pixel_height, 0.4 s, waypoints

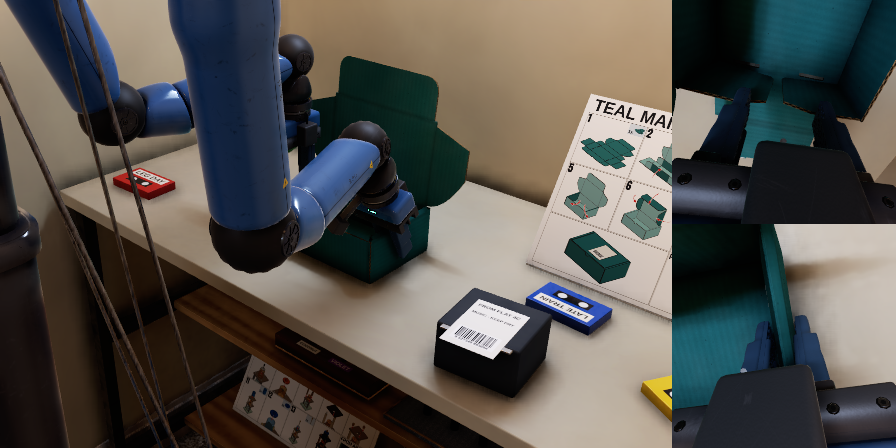R 111 640 1168, 29 90 32, 75 0 -66, 21. L -67 593 1319, 0 100 0, -65 0 -76, 59. Base. Camera 680, 1 46 89, 100 -2 0

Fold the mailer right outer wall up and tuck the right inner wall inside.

R397249030499500501479 L291184078500500500501 B500500500
